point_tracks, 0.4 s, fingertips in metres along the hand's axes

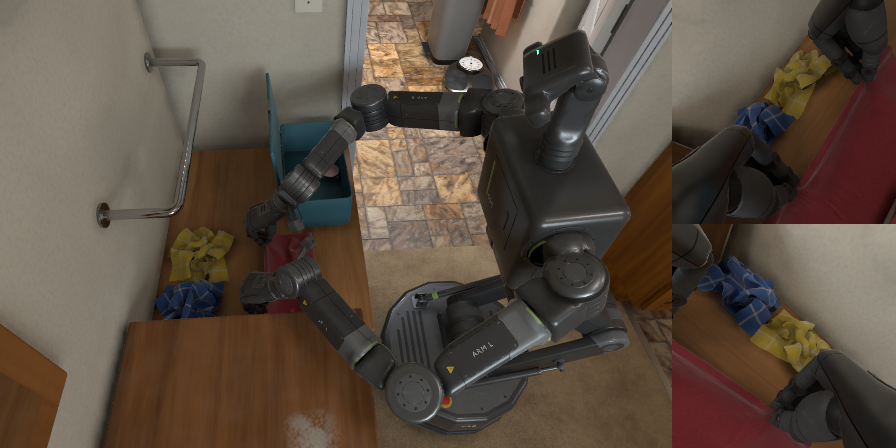R -190 46 1163, -3 60 80, -99 10 -11, 0, tips 14 40 125, 20 51 126, 4 49 125, -12 48 122, -28 48 109. L -174 182 1062, -3 60 80, 94 28 -18, 0, tips 15 -42 125, 23 -51 126, 4 -50 125, -13 -47 121, -28 -49 110. Base. Camera 1021, 3 -60 -80
0: (257.9, 212.5, 1.067)
1: (266.8, 240.3, 1.164)
2: (259.1, 241.1, 1.162)
3 thumb: (0.014, 0.040, 0.125)
4 index: (0.020, 0.051, 0.126)
5 middle: (0.004, 0.049, 0.125)
6 ring: (-0.012, 0.048, 0.122)
7 little: (-0.028, 0.048, 0.109)
10: (257.3, 273.2, 0.966)
11: (266.6, 300.0, 1.060)
12: (259.0, 297.3, 1.063)
13 thumb: (0.015, -0.042, 0.125)
14 index: (0.023, -0.051, 0.126)
15 middle: (0.004, -0.050, 0.125)
16 ring: (-0.013, -0.047, 0.121)
17 little: (-0.028, -0.049, 0.110)
base: (0.000, 0.000, 0.000)

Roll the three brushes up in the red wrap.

0: (259.9, 211.0, 1.064)
1: (268.5, 239.1, 1.161)
2: (260.8, 239.9, 1.158)
3 thumb: (0.018, 0.070, 0.112)
4 index: (0.019, 0.033, 0.119)
5 middle: (0.005, 0.043, 0.122)
7 little: (-0.028, 0.049, 0.109)
10: (259.4, 272.0, 0.963)
11: (268.5, 298.9, 1.057)
12: (260.9, 296.3, 1.060)
13 thumb: (0.018, -0.069, 0.112)
14 index: (0.019, -0.035, 0.118)
15 middle: (0.005, -0.042, 0.122)
